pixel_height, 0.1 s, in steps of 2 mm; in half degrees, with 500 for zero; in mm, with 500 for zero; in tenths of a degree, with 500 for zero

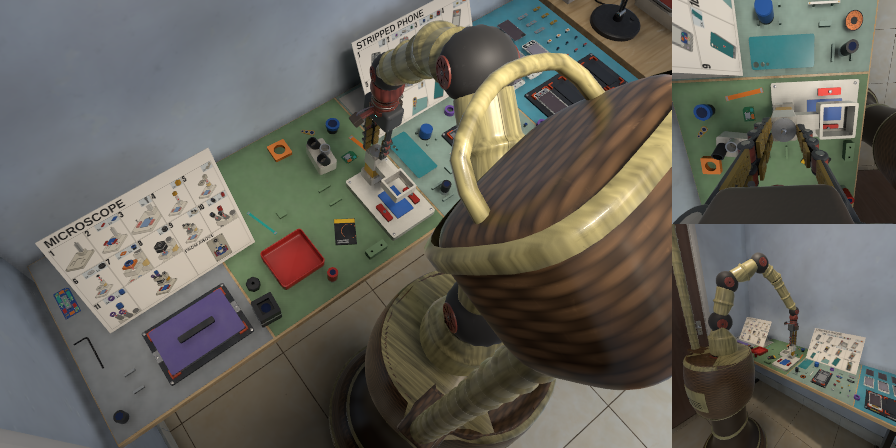R 140 1131 812, 0 100 0, 59 0 -81, 38. Base. Camera 2092, 3 89 46, 100 -3 0

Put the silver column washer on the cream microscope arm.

R376146481500500500511 B500500500
